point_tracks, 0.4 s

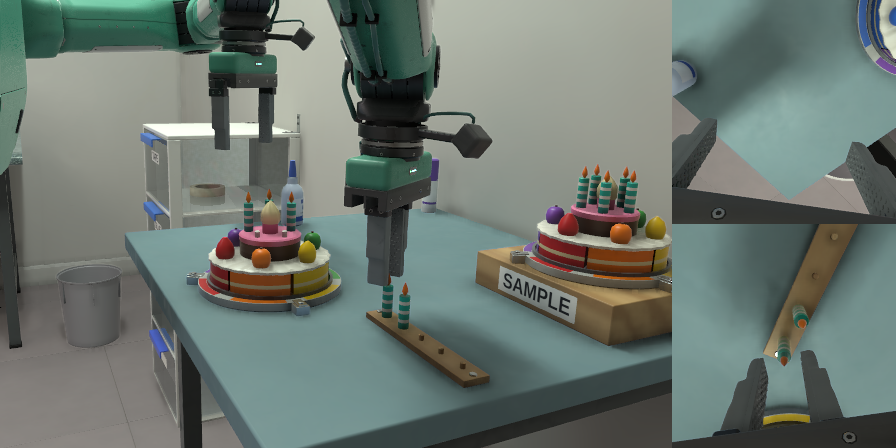R 53 47 672, -3 97 23, -50 18 -85, 27. L -135 -128 942, -2 97 23, -43 20 -88, 104. Camera 260, 3 -97 -23
0: (390.6, 154.2, 0.644)
1: (394.6, 262.4, 0.692)
2: (375.1, 273.3, 0.652)
10: (243.1, 53.0, 0.914)
11: (219.2, 140.5, 0.888)
12: (266.2, 133.6, 0.997)

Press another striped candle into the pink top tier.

0: (389.0, 179.8, 0.650)
1: (393.1, 285.3, 0.697)
2: (373.7, 297.5, 0.657)
10: (243.1, 53.1, 0.914)
11: (219.2, 140.6, 0.888)
12: (266.2, 133.6, 0.997)
